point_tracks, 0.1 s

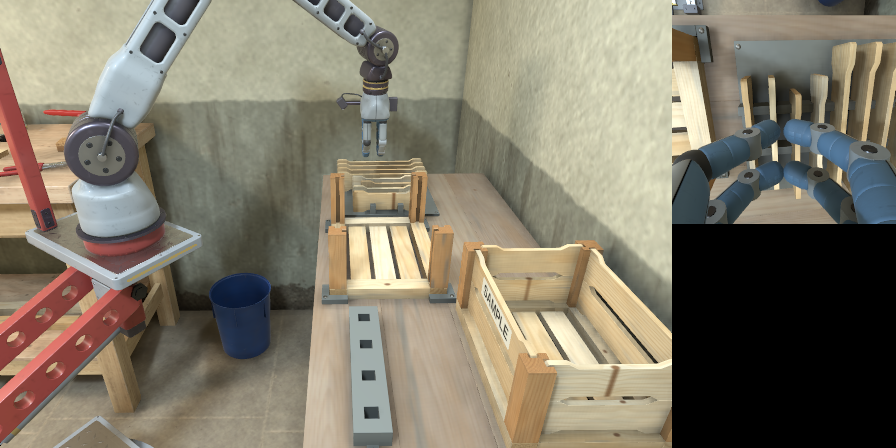R 93 -184 1166, 1 84 55, 0 -55 84, 2, tips 18 -10 144, 18 8 143, -18 7 144, -18 -8 144. Base. Camera 522, -1 -89 -46
0: (373.9, 102.7, 1.100)
1: (372.2, 151.4, 1.157)
2: (371.7, 147.7, 1.175)
3: (0.018, -0.010, 0.144)
4: (0.018, 0.008, 0.143)
5: (-0.018, 0.007, 0.144)
6: (-0.018, -0.008, 0.144)
base: (0.000, 0.000, 0.000)

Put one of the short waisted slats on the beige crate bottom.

0: (386.0, 120.9, 1.090)
1: (384.4, 170.2, 1.142)
2: (383.3, 164.1, 1.170)
3: (0.018, -0.015, 0.147)
4: (0.018, 0.015, 0.146)
5: (-0.018, 0.015, 0.147)
6: (-0.018, -0.015, 0.147)
